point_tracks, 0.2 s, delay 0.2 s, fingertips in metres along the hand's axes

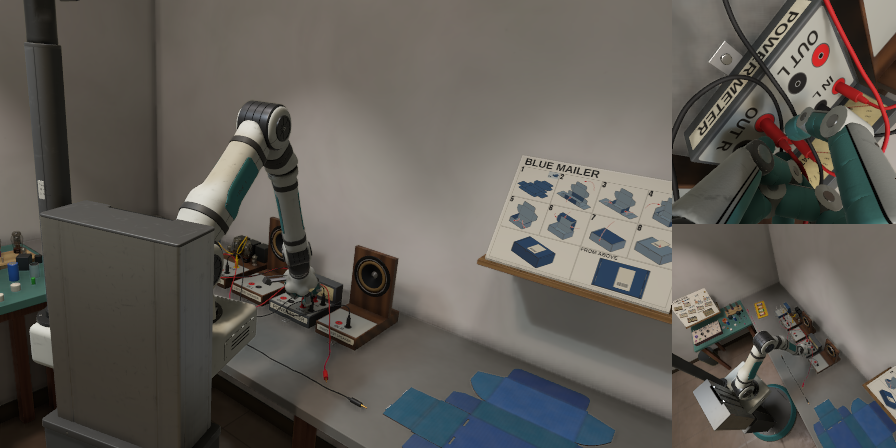R -106 229 1603, 1 60 80, 72 -56 41, 28, tips 0 24 109, 15 -6 144, -16 -18 82, -12 14 143, -15 -5 147. Base. Camera 787, 9 -95 -30
0: (298.9, 275.6, 1.508)
1: (295.8, 300.2, 1.593)
2: (307.1, 290.8, 1.613)
3 thumb: (0.000, 0.024, 0.109)
4 index: (0.015, -0.006, 0.144)
5 middle: (-0.016, -0.018, 0.082)
6 ring: (-0.012, 0.014, 0.143)
7 little: (-0.015, -0.005, 0.147)
base: (0.000, 0.000, 0.000)

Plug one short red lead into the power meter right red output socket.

0: (298.8, 275.5, 1.504)
1: (295.4, 300.4, 1.589)
2: (307.3, 290.6, 1.610)
3 thumb: (0.000, 0.028, 0.100)
4 index: (0.017, -0.006, 0.144)
5 middle: (-0.012, -0.017, 0.093)
